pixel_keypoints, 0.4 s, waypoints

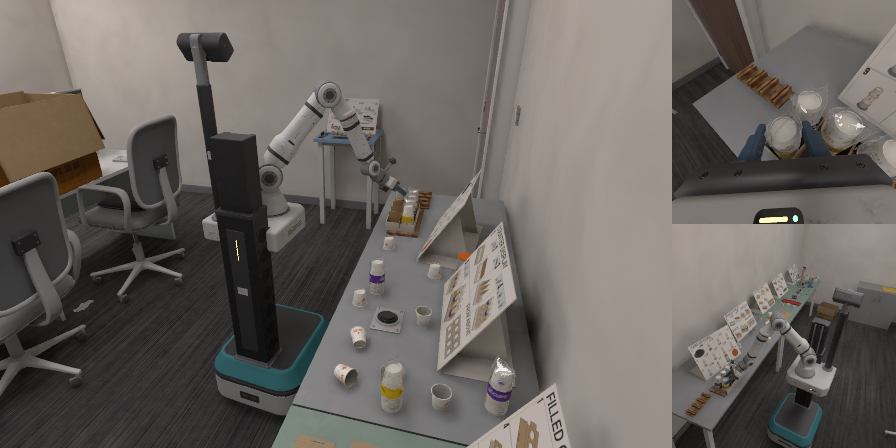R 302 -154 1951, 68 41 60, 48 37 -80, 50. Base. Camera 1606, -1 -90 -43

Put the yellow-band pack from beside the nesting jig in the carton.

R547432500557446503568454497 B500500500
